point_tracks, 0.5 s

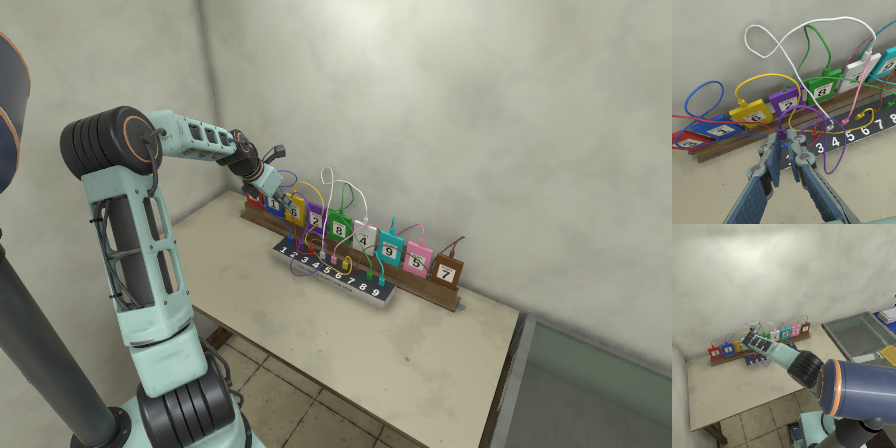R -141 -60 1101, 33 38 86, 78 41 -47, 11. Base. Camera 865, 3 -78 -62
0: (264.1, 181.5, 0.997)
1: (280.8, 199.6, 1.108)
2: (288.7, 203.8, 1.094)
base: (0.000, 0.000, 0.000)

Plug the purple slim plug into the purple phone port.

0: (293.6, 183.2, 1.043)
1: (308.5, 194.6, 1.157)
2: (314.1, 196.8, 1.149)
